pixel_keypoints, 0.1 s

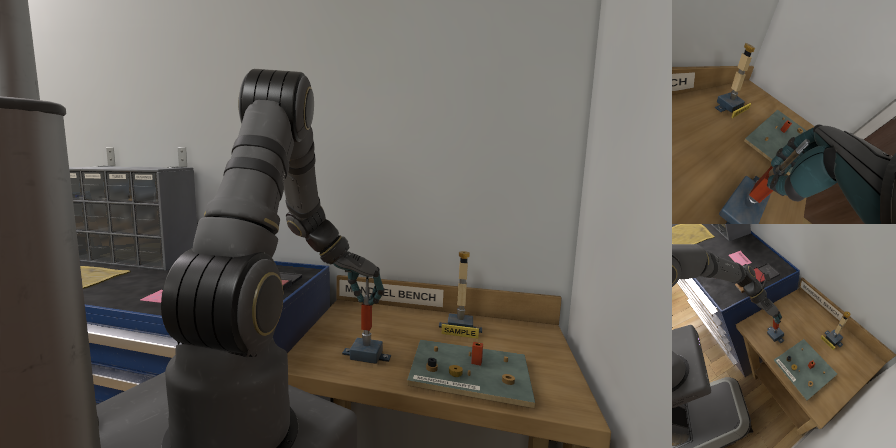R 65 157 872, 12 92 38, 95 2 -33, 9, tips 12 28 104, 20 49 105, 5 50 105. Base. Camera 1217, 0 -99 -17

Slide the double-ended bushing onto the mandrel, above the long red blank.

R524534501521608502537610500t500498500i500501500m501501500
